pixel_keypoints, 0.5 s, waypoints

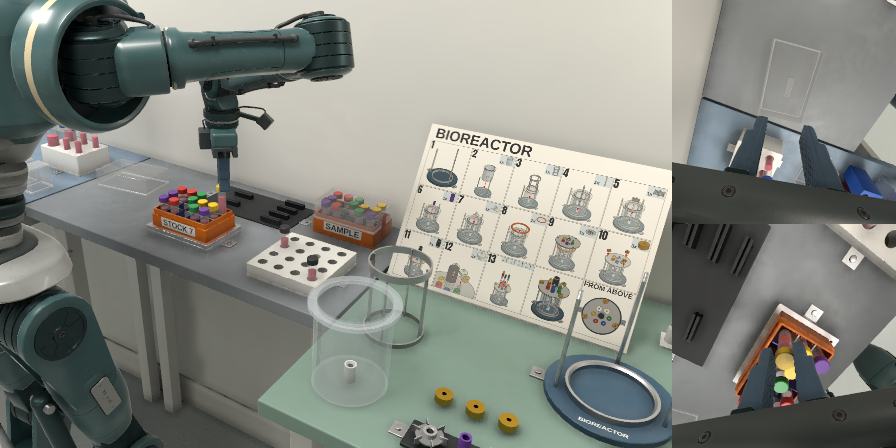R -227 -83 1186, -6 89 44, 26 44 -86, 19. L -498 -284 1372, -5 90 44, -35 40 -85, 34. Base. Camera 578, 5 -90 -44

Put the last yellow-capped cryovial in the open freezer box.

R387377514387453518390468508 L282239500 B500500500
